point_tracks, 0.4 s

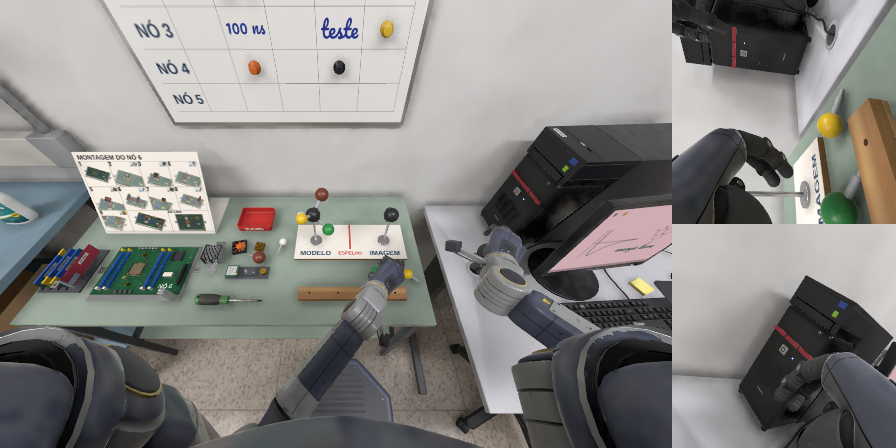R 399 57 607, 22 18 96, 60 -80 1, 53, tips 15 13 124, 24 81 125, 6 81 125, -10 41 66, -21 39 59. L 141 141 683, -11 -11 99, -91 40 -5, 53, tips 15 -13 124, 24 -81 125, 6 -81 125, -10 -40 67, -21 -39 60. Base. Head 0 53. Camera 1513, 0 -61 -80
0: (504.7, 239.1, 0.492)
1: (474.2, 254.9, 0.607)
2: (490.1, 233.3, 0.608)
3: (0.015, 0.013, 0.124)
4: (0.024, 0.081, 0.125)
5: (0.006, 0.081, 0.125)
6: (-0.010, 0.041, 0.066)
7: (-0.021, 0.039, 0.059)
10: (395.9, 284.3, 0.564)
11: (370.3, 274.2, 0.681)
12: (391.9, 264.3, 0.685)
13: (0.015, -0.013, 0.124)
14: (0.024, -0.081, 0.125)
15: (0.006, -0.081, 0.125)
16: (-0.010, -0.040, 0.067)
17: (-0.021, -0.039, 0.060)
base: (0.000, 0.000, 0.000)
head: (-0.001, 0.918)

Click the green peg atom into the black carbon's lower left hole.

0: (504.8, 239.2, 0.492)
1: (474.3, 254.9, 0.607)
2: (490.1, 233.5, 0.608)
10: (393.9, 284.8, 0.575)
11: (369.6, 274.4, 0.692)
12: (391.2, 265.2, 0.695)
16: (-0.010, -0.041, 0.066)
